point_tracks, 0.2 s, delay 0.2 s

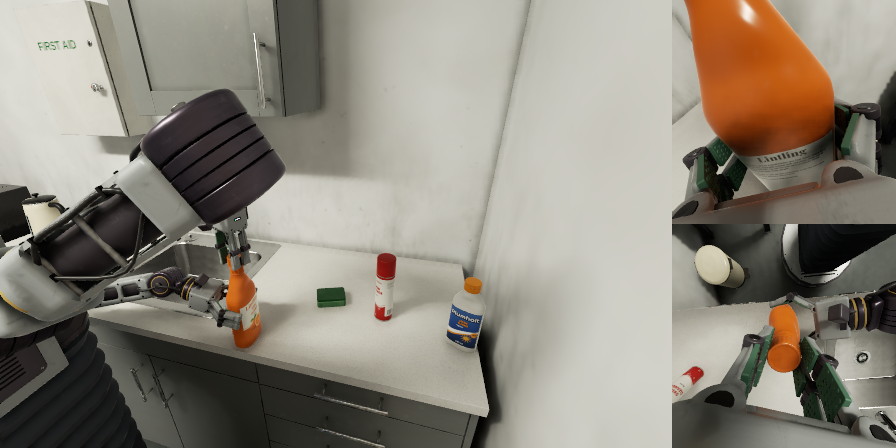R -260 86 768, 1 91 42, -79 -24 56, 36. L -251 234 837, 95 32 1, -13 42 -90, 98. Camera 1576, -1 -91 -42
0: (225.9, 213.2, 0.718)
1: (240.5, 259.7, 0.752)
2: (227.2, 253.0, 0.784)
10: (204.6, 293.1, 0.835)
11: (236.4, 321.7, 0.784)
12: (253.3, 293.3, 0.890)

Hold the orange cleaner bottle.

0: (225.7, 214.5, 0.719)
1: (239.0, 260.2, 0.756)
2: (228.1, 254.7, 0.782)
10: (204.5, 293.3, 0.835)
11: (237.1, 320.6, 0.787)
12: (252.7, 294.2, 0.885)
